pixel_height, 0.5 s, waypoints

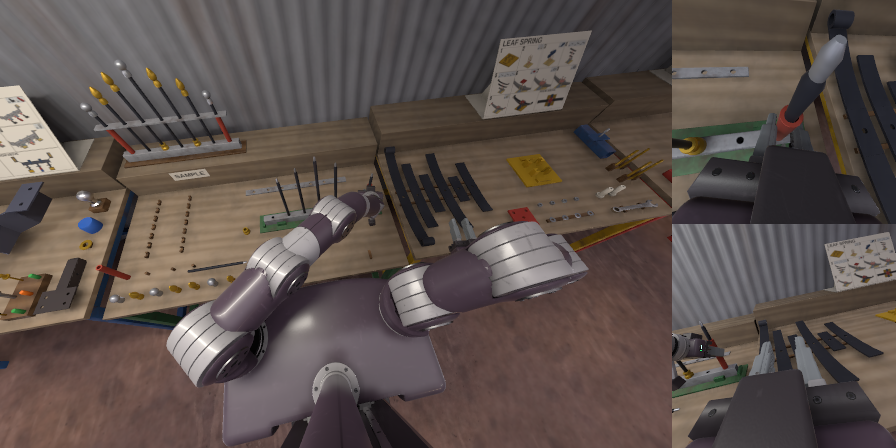R 414 673 374, -4 0 100, 100 -1 4, 32. L 136 784 584, 8 67 74, 100 -1 -10, 22. Base. Camera 907, 0 87 48, 100 0 0

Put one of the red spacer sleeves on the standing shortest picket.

R458222235 L367192123500500500515 B500500500
